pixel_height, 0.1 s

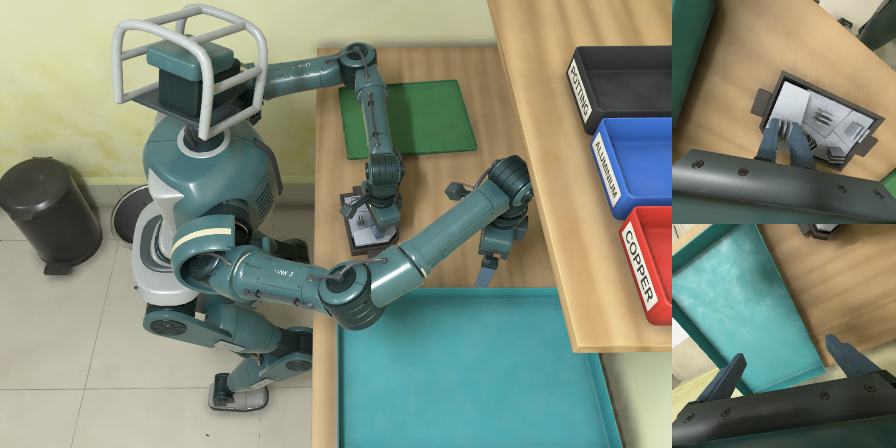R 269 924 569, 0 100 0, 25 0 97, 110. L 91 1131 761, 0 100 -1, -34 1 94, 16. Base. Camera 1183, 0 82 57, 100 0 0

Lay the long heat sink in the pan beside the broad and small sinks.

R486252259 L376231041500500500485 B500500500
